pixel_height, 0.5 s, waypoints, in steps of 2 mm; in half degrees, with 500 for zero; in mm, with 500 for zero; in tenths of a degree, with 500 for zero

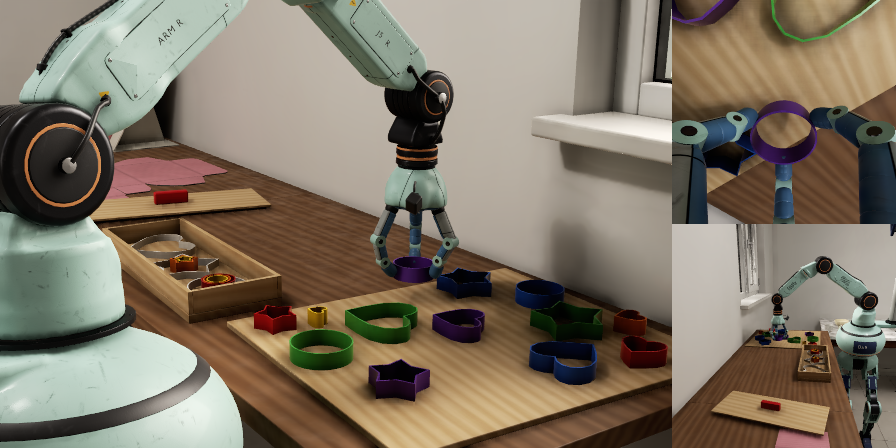R 116 423 1331, -1 100 0, -80 0 59, 57, tips 0 -36 146, 31 18 146, -32 18 146. Base. Camera 1325, 0 26 97, 100 0 0

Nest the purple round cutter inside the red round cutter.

R328243466499500501486t500505499i494496498m506496498 B500500500
